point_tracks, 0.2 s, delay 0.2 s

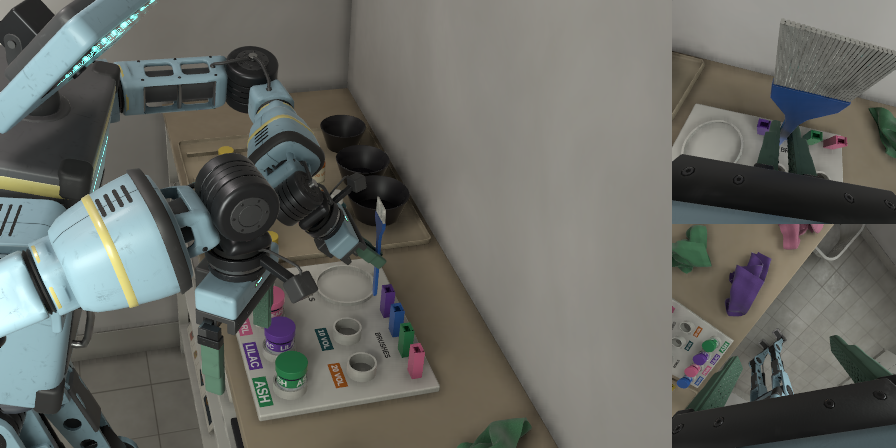R -110 142 1091, -4 81 58, -37 53 -77, 110. L 71 59 1681, 66 48 57, 27 56 -78, 11. Base. Camera 1194, 4 -81 -58
0: (237.1, 264.5, 1.022)
1: (262.9, 313.5, 1.141)
2: (212.2, 384.8, 1.041)
10: (329.6, 223.5, 1.612)
11: (377.8, 261.8, 1.669)
12: (372.5, 251.3, 1.693)
base: (0.000, 0.000, 0.000)

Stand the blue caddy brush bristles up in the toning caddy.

0: (237.4, 264.7, 1.022)
1: (263.2, 313.7, 1.141)
2: (212.5, 385.0, 1.041)
10: (345.6, 228.9, 1.604)
11: (392.1, 268.0, 1.661)
12: (387.4, 258.7, 1.683)
